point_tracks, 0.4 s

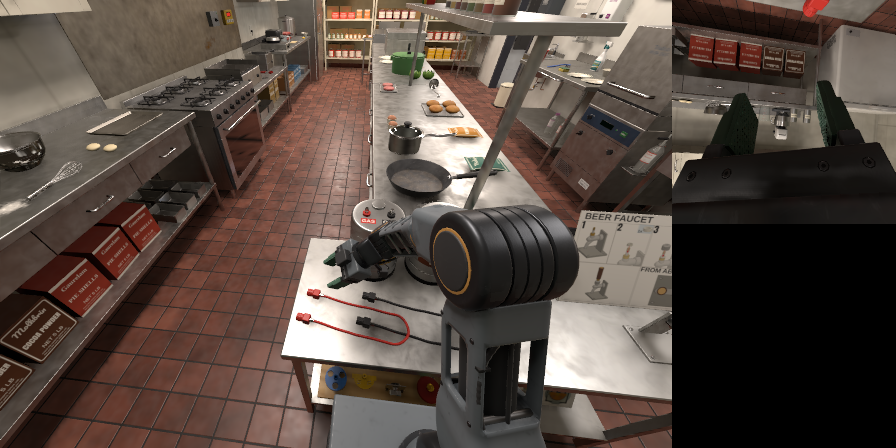R -8 134 686, -69 51 51, 17 80 -57, 58. Base. Camera 1528, 0 -74 -67
0: (365.2, 252.3, 0.624)
1: (329.7, 259.7, 0.708)
2: (334.6, 285.9, 0.663)
base: (0.000, 0.000, 0.000)

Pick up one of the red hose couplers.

0: (353.0, 266.1, 0.681)
1: (322.4, 266.3, 0.771)
2: (318.7, 289.7, 0.719)
